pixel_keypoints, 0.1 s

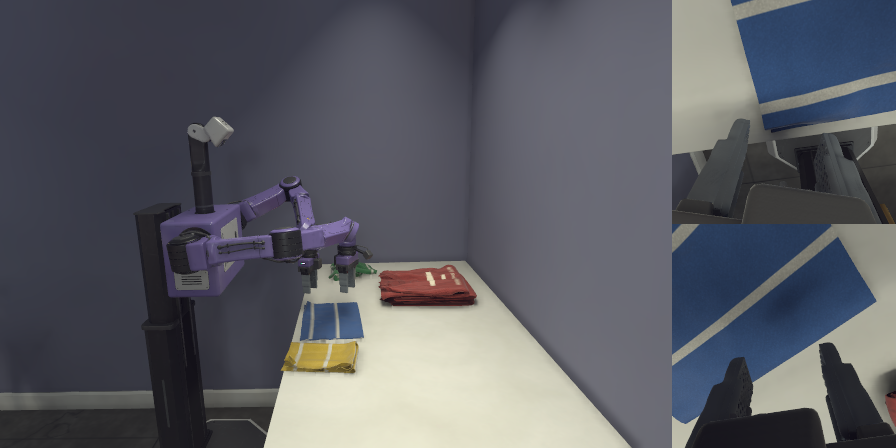R 42 225 1591, 2 98 19, 42 -18 89, 52. L -97 239 1661, 3 98 20, -36 19 -91, 51. Base. Camera 1456, -3 -98 -21

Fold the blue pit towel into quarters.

R512548528511598526514589528 L472552503471603500476593502 B500500500
